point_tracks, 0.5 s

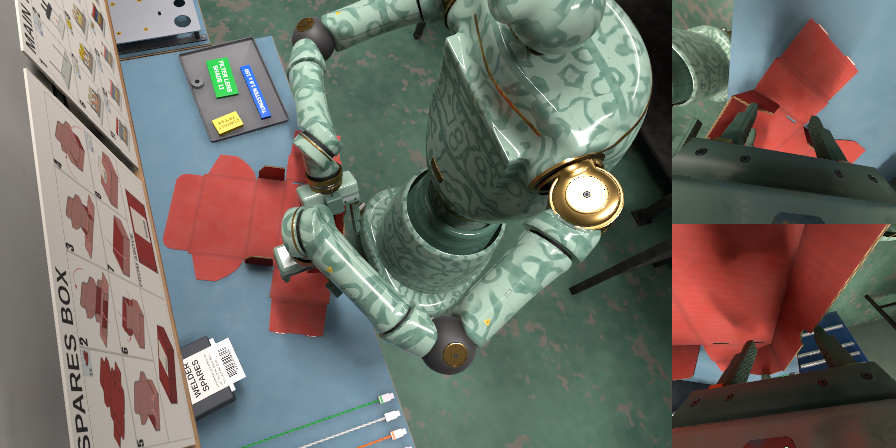R -1 15 1021, 15 75 64, 93 -32 16, 80. L -58 86 959, -8 36 93, -93 32 -20, 71. Base. Camera 993, 11 -38 -92
0: (325.1, 183.3, 0.944)
1: (311.7, 238.2, 1.013)
2: (357.1, 222.3, 1.030)
10: (306.9, 248.1, 0.848)
11: (282.8, 275.7, 0.950)
12: (327.1, 260.0, 0.968)
base: (0.000, 0.000, 0.000)

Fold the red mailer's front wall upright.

0: (310.4, 191.7, 0.953)
1: (298.0, 245.6, 1.022)
2: (343.5, 229.6, 1.038)
10: (306.6, 249.3, 0.856)
11: (282.1, 276.8, 0.958)
12: (326.0, 261.2, 0.977)
